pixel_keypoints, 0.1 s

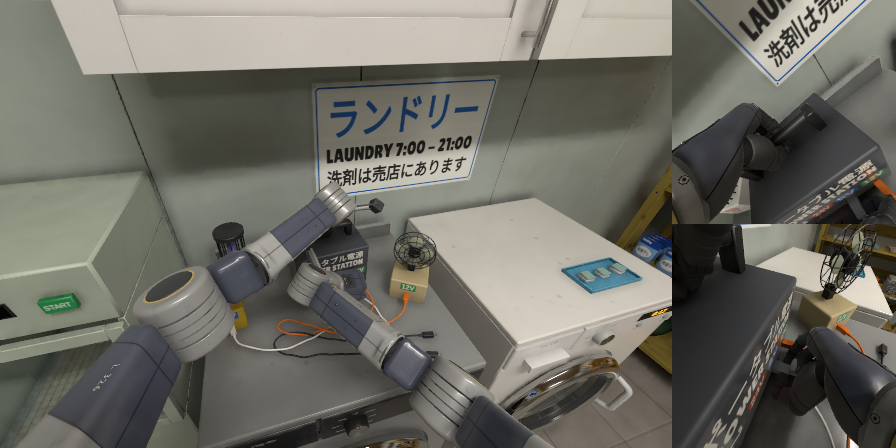R 23 174 793, -12 46 88, 94 -24 25, 4, tips 18 33 106, 18 59 108, 6 45 63, -10 42 56, -22 41 51. L -25 29 781, -6 71 70, 19 70 -69, 0, tips 16 -48 121, 18 -56 126, 5 -47 124, -12 -47 121, -29 -56 109. Base. Camera 1463, 0 -82 -57

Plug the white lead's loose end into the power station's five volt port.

R515572502504593503509591501t502518489i504483489m500500501r500500500l500500500 L494476513493530508491522508t504477487i501520491m500506497r501504498l501502499 B500500500
